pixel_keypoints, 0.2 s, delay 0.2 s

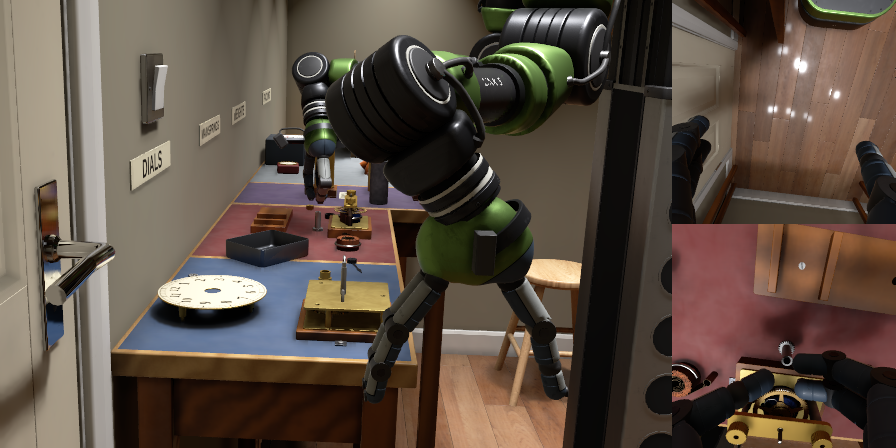R -32 -42 1474, -3 97 22, -20 -22 95, 14, tips 0 -16 129, 12 15 131, -12 15 131. L 105 127 643, -3 97 23, 100 2 4, 126, tips 0 75 145, 12 -74 147, -12 -74 147. Base. Camera 349, 3 -97 -23

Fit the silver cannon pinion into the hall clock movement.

R483394505483492503479485506t500500500i500500500m500500500 L636518500 B500500500
